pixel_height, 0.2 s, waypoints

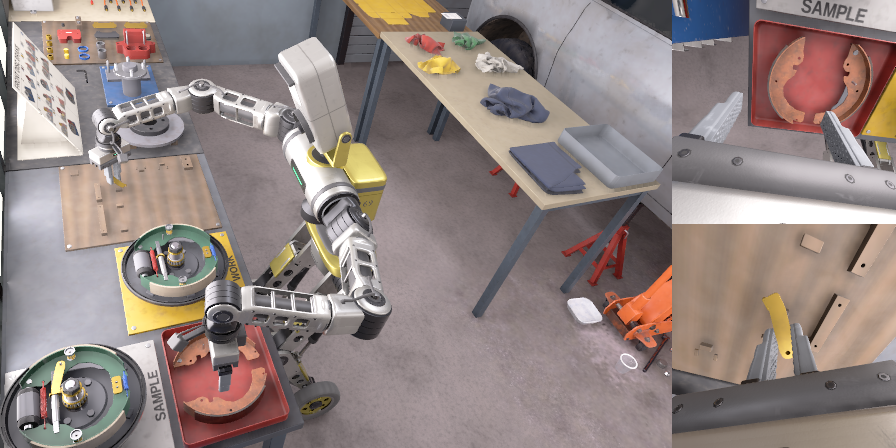R -498 1121 1264, 0 100 0, -55 -1 -83, 17. L -62 959 561, 0 100 0, -31 0 95, 90. Base. Camera 1165, 13 68 72, 98 -18 0

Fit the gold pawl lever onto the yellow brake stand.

R116178068501508499483 L219363206 B500500500
